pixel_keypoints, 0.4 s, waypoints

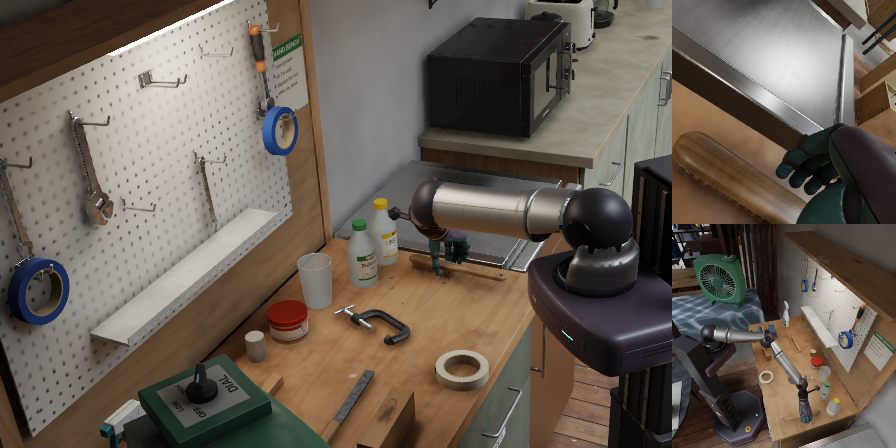R 275 102 2280, 8 88 47, 55 -43 72, 49, tips 15 15 124, 21 79 125, 4 79 125, -12 80 122, -27 82 109. Camera 1213, -9 -88 -47

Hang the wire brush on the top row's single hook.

R605497500601566502611551498t500507500i500491500m500491500r500491500l500491500
